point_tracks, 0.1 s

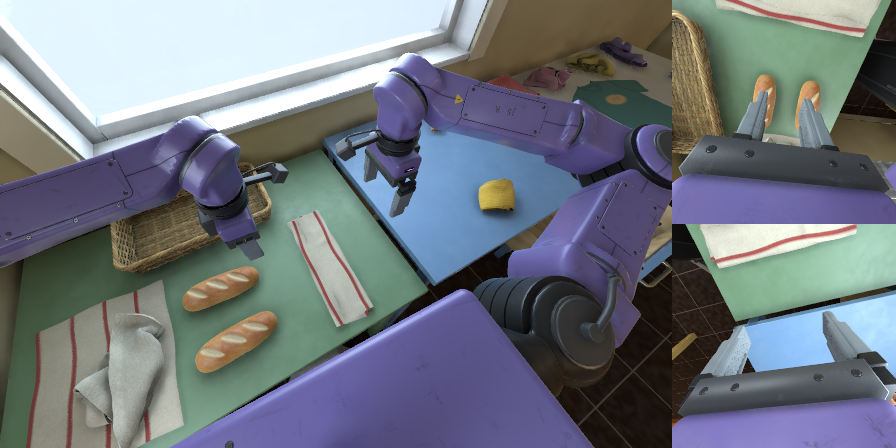R 98 -66 519, 0 54 84, -44 -76 49, 94. L -160 35 472, 0 54 84, 44 76 -49, 42. Base. Head -26 57. Camera 1433, 0 -54 -84
0: (393.6, 144.7, 0.418)
1: (397.4, 211.3, 0.491)
2: (368.3, 173.1, 0.547)
10: (226.9, 202.9, 0.371)
11: (254.8, 254.7, 0.457)
12: (245.9, 228.9, 0.487)
base: (0.000, 0.000, 0.000)
head: (-0.450, 1.001)

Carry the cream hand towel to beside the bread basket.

0: (393.2, 144.6, 0.417)
1: (397.0, 211.5, 0.490)
2: (368.0, 173.1, 0.546)
10: (226.1, 203.4, 0.371)
11: (254.2, 255.1, 0.457)
12: (245.4, 229.3, 0.487)
base: (0.000, 0.000, 0.127)
